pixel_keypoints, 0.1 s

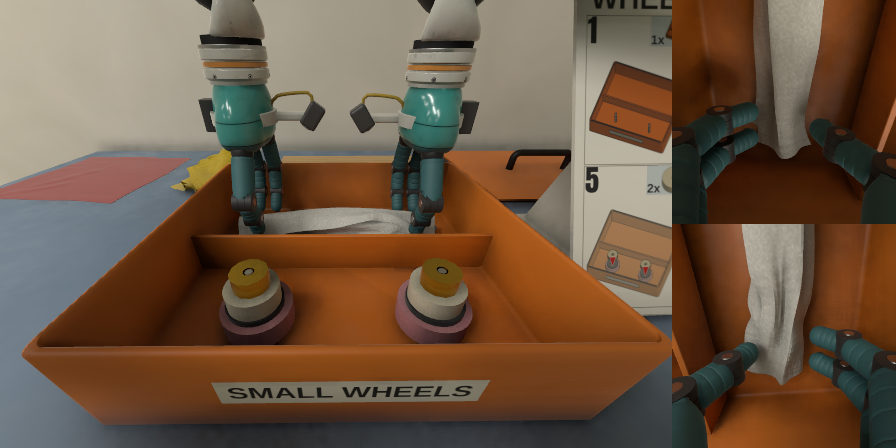R 99 -15 327, 0 83 55, 0 -55 83, 39, tips 0 -29 146, 12 28 146, -12 28 147. L -95 -16 324, -1 83 55, 1 55 -83, 40, tips 0 29 145, 12 -28 147, -12 -28 147. Base. Head 0 32. Camera 199, 0 -85 -53

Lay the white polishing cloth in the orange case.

R594319477581491474569455488t500500500i500500500m500500500 L407316480419490476430453490t500501500i500499500m500500500 B500500500 E501500
